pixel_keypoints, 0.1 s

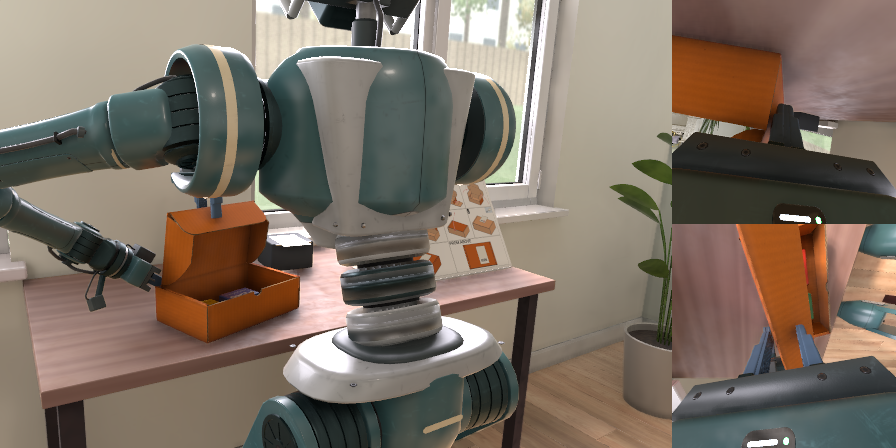R -252 -25 1044, 3 99 16, 78 8 -62, 34. L -331 130 1062, 57 47 67, -69 -17 70, 0. Base. Camera 410, 4 -98 -20

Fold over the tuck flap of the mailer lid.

R377401487372489489387495493 L287559500334593501340598497 B500500500
